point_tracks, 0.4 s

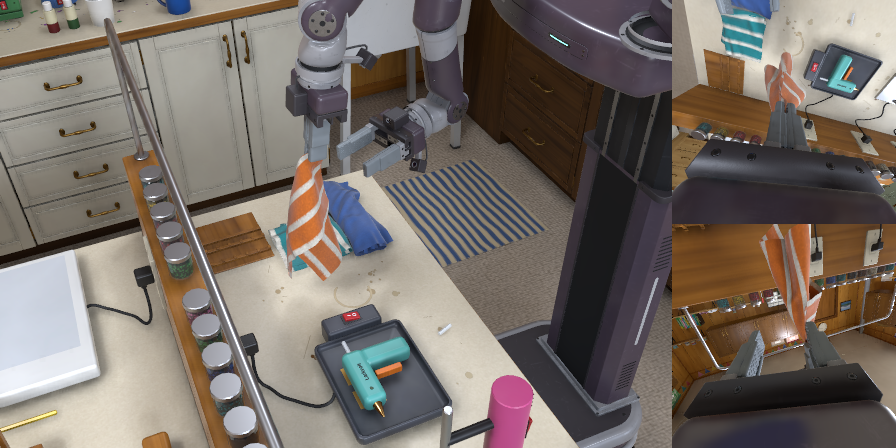R 36 -114 1292, -76 50 -41, 64 48 -60, 60. L -31 -113 1139, -6 77 64, 46 59 -67, 3. Base. Camera 1780, -4 -76 -64
0: (405.5, 127.2, 1.341)
1: (340.8, 148.1, 1.316)
2: (370.8, 167.8, 1.268)
10: (318.0, 79.9, 1.063)
11: (318.0, 153.5, 1.132)
12: (311.5, 145.8, 1.147)
base: (0.000, 0.000, 0.000)

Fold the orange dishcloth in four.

0: (403.7, 124.3, 1.349)
1: (341.9, 147.9, 1.317)
2: (373.0, 165.5, 1.273)
10: (319.4, 79.6, 1.064)
11: (322.3, 153.1, 1.133)
12: (314.4, 145.3, 1.149)
